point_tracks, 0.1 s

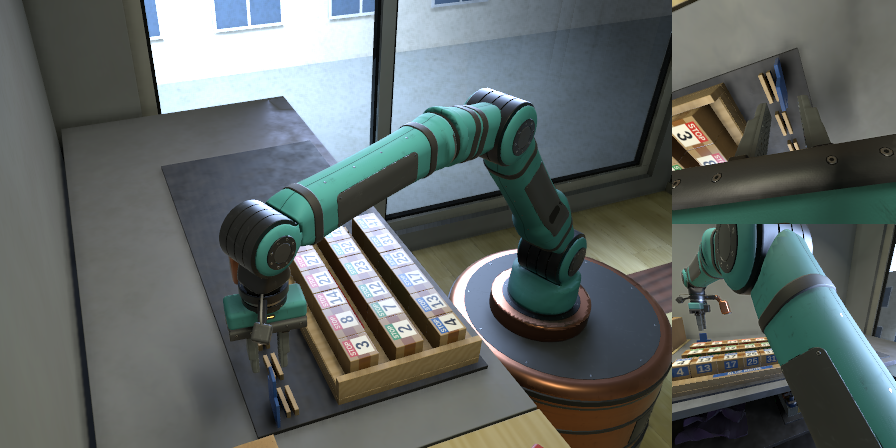R -101 204 987, -1 83 56, -96 15 -24, 31. Camera 852, 0 -83 -56
0: (263.5, 297.8, 0.920)
1: (284.6, 355.5, 0.993)
2: (251.0, 362.5, 0.981)

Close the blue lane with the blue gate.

0: (265.7, 306.9, 0.929)
1: (286.4, 363.4, 1.002)
2: (253.2, 370.3, 0.990)
